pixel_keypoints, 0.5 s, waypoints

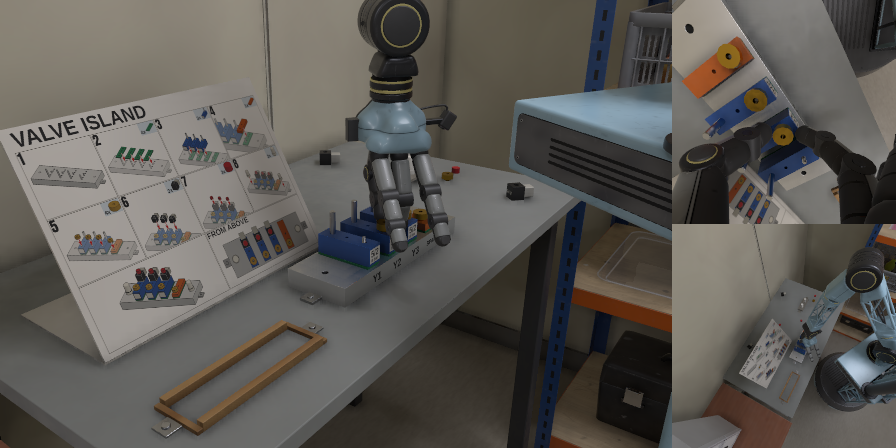R 78 -14 982, 1 92 39, 28 37 -88, 27, tips 0 -26 176, 30 125 157, 0 24 178, -30 124 157. Base. Camera 460, -1 -92 -39

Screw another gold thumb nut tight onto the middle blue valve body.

R548371500540480497554494504t500501500i500499500m500500500r500500500 B501500500
